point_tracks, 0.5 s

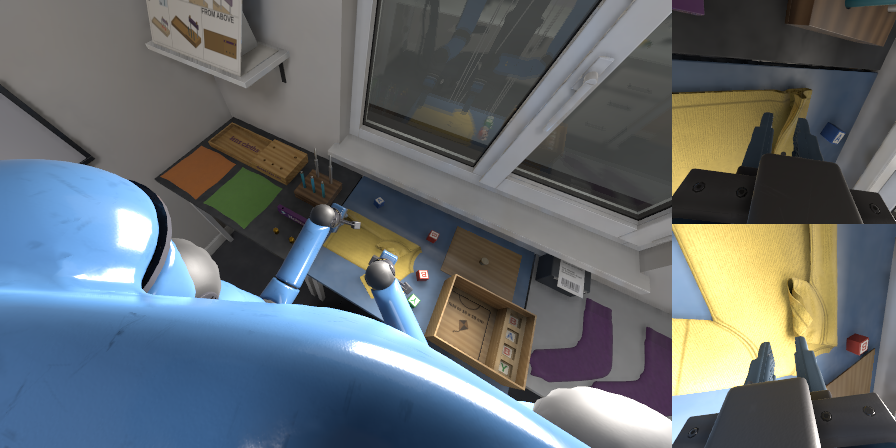R 179 135 800, 29 0 96, 44 -89 -13, 26. L 23 -21 888, 28 0 96, 45 -89 -13, 25. Base. Camera 838, 0 -48 -88
0: (382.2, 267.1, 0.685)
1: (382.2, 266.2, 0.803)
2: (388.2, 255.2, 0.797)
10: (331.9, 216.8, 0.772)
11: (343.4, 212.6, 0.885)
12: (338.3, 222.8, 0.891)
base: (0.000, 0.000, 0.000)

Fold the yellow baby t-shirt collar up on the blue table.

0: (379.5, 272.6, 0.682)
1: (374.0, 281.4, 0.791)
2: (380.6, 269.2, 0.800)
10: (328.7, 221.1, 0.769)
11: (336.6, 224.9, 0.887)
12: (330.2, 235.4, 0.878)
